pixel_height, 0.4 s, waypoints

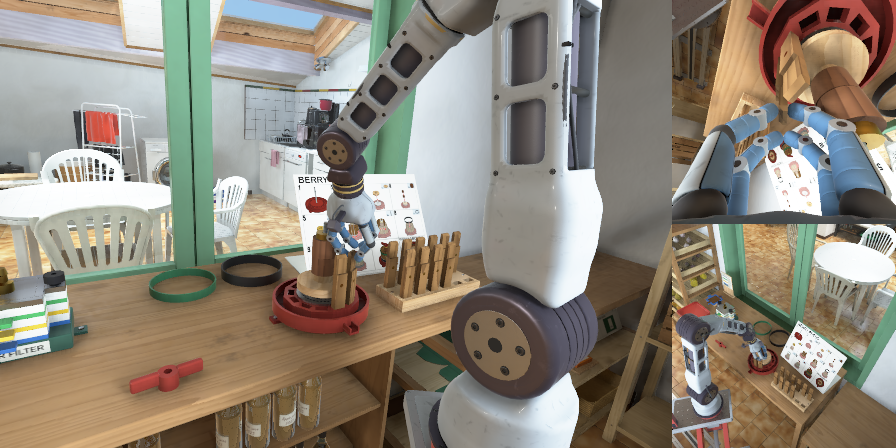R 61 276 777, 17 91 37, -92 1 39, 9, tips 19 -13 146, 18 11 146, -18 7 146, -18 -9 146. Camera 437, 2 28 96, 100 -7 0

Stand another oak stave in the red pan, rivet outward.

R359238181500504500511t500495500i500506500m500510500r500493501
